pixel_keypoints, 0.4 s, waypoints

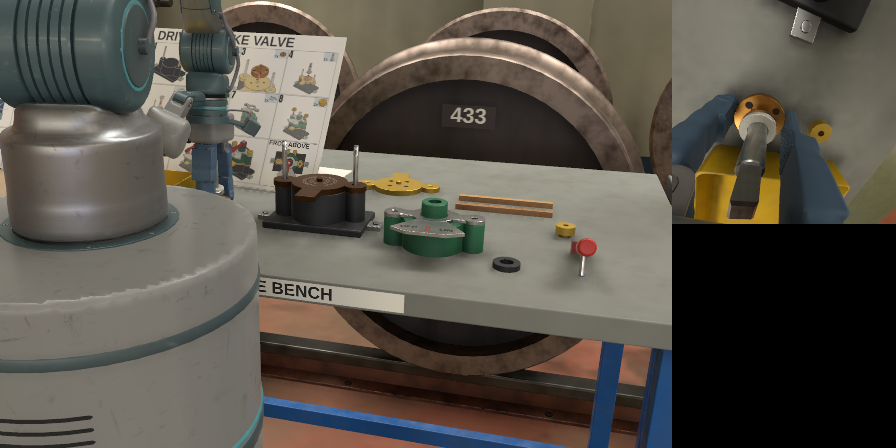R -213 -33 1238, -4 98 21, -27 20 -94, 57. Camera 1251, 1 -94 -33

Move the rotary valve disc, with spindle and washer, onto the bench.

R372362499380465496363476506
